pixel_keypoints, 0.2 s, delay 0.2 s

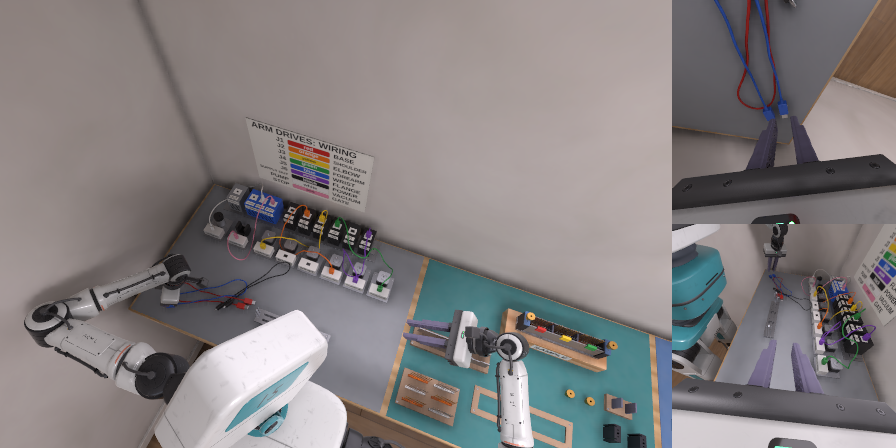R 203 288 1018, -78 3 62, 35 -81 48, 27. L -563 250 1242, -45 49 75, 11 86 -50, 24. Base. Camera 1274, 3 -51 -86

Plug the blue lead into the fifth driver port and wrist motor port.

L338595518333623516334605516 B500500500
